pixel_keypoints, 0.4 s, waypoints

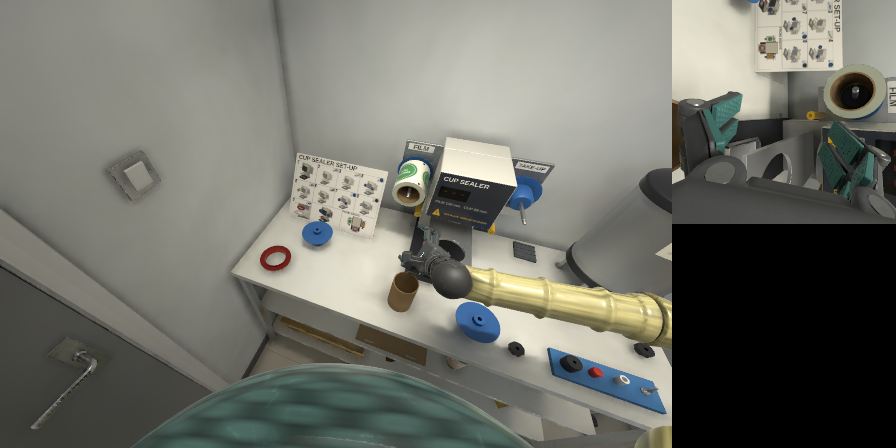R 253 65 792, -6 -27 96, 47 -85 -21, 104. Base. Camera 843, 0 -70 -72

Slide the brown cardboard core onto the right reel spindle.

R607584470568582450593542496 B500500500
